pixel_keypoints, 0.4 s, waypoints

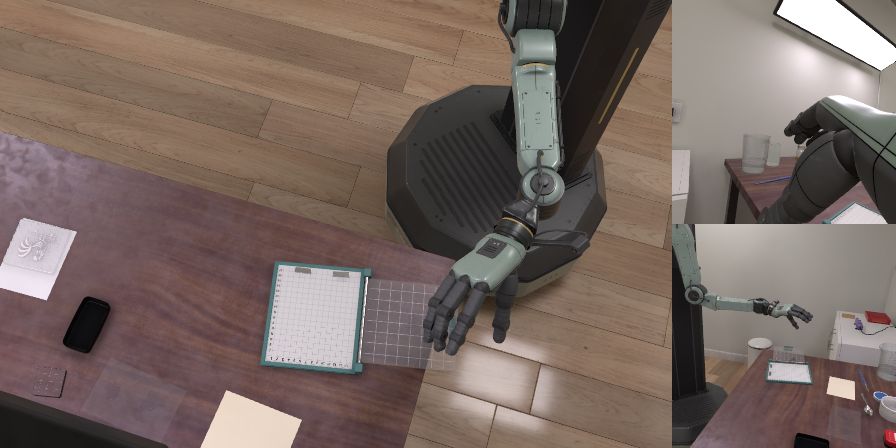R 217 179 1354, -19 96 19, -69 1 -72, 115, tips 19 -13 147, 27 125 149, 5 125 150, -16 127 146. Camera 2228, -1 -42 -91

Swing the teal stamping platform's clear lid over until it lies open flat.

done
